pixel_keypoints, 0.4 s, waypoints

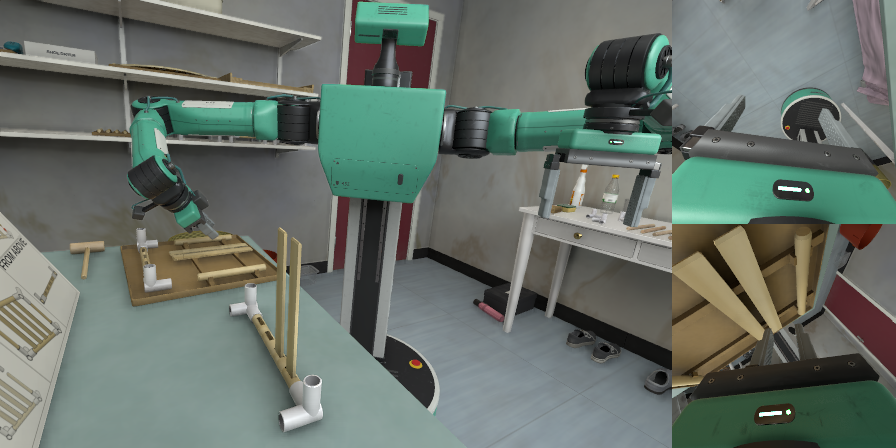R -320 12 899, 29 53 80, -46 -65 60, 32. L 382 -16 533, -7 97 25, -98 -11 16, 110. Base. Camera 327, 7 -97 -25

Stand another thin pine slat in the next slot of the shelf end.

R344484507377534507372513507 L770362501703477500796490500 B500500500
